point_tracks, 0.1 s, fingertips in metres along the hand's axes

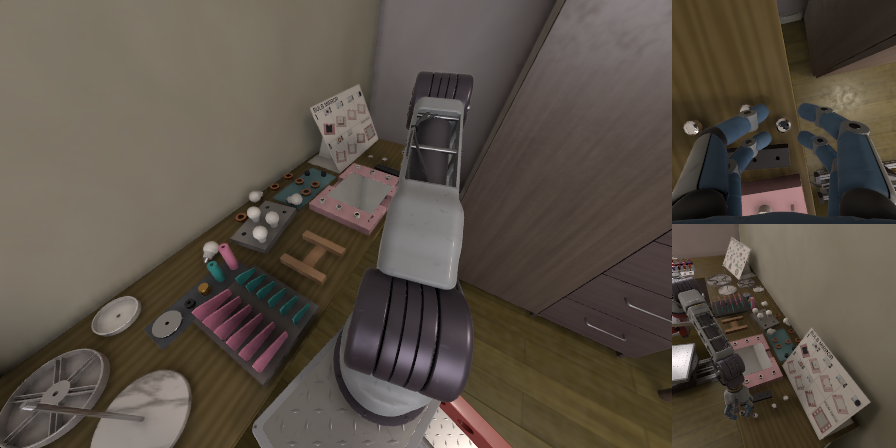R 349 -276 978, 15 55 82, 74 49 -47, 32, tips 18 -24 147, 18 24 146, -18 24 147, -18 -24 147. Base. Camera 571, 0 -70 -72
0: (419.2, 135.9, 0.879)
1: (409.5, 157.7, 0.990)
2: (420.3, 162.0, 0.966)
3 thumb: (0.018, -0.024, 0.147)
4 index: (0.018, 0.024, 0.146)
5 middle: (-0.018, 0.024, 0.147)
6 ring: (-0.018, -0.024, 0.147)
base: (0.000, 0.000, 0.000)

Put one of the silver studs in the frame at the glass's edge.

0: (418.6, 138.5, 0.890)
1: (409.3, 159.6, 1.002)
2: (420.1, 164.0, 0.977)
3 thumb: (0.018, -0.025, 0.147)
4 index: (0.018, 0.025, 0.147)
5 middle: (-0.018, 0.025, 0.147)
